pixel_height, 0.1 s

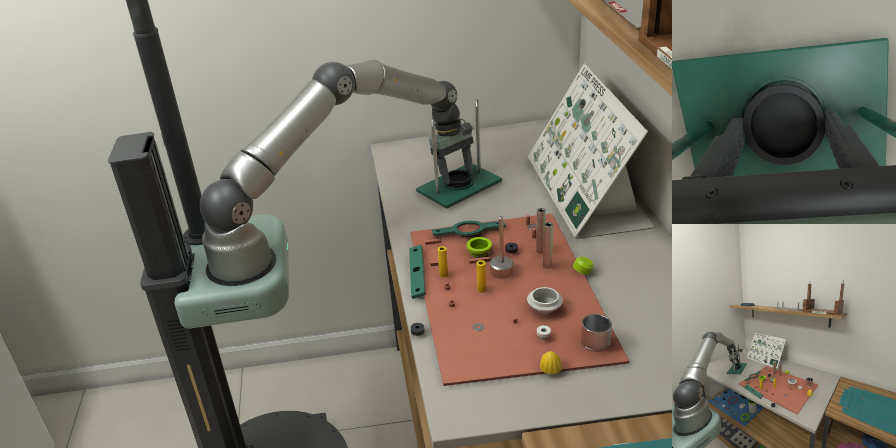R 197 1046 1814, 11 98 -18, -84 0 -54, 70. Base. Camera 1086, -7 54 84, 99 13 0

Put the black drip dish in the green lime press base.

R456174036499500500490
